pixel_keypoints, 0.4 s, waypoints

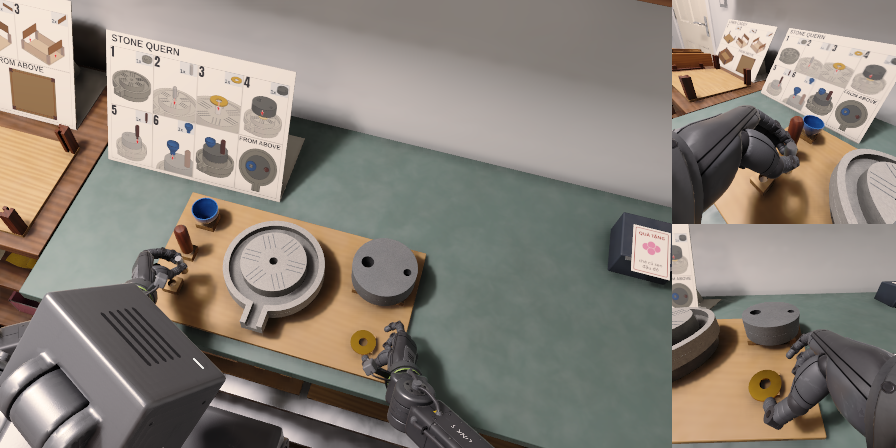R 76 227 1224, -54 5 84, 59 -68 43, 40, tips 13 3 98, 13 75 98, 5 37 62, -8 34 55, -18 33 50. L -307 73 1242, 58 -7 81, 64 66 -39, 10, tips 14 -25 105, 19 -48 105, 6 -47 105, -8 -36 47, -18 -35 43. Base. Camera 1219, 2 -52 -85

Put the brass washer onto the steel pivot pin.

R572683516524692514542654516t500497503i500503504m500500500r500500500l500500500 L290567500345560501339550498t500484495i499507498m499511494r500500500l500500500 B500500500
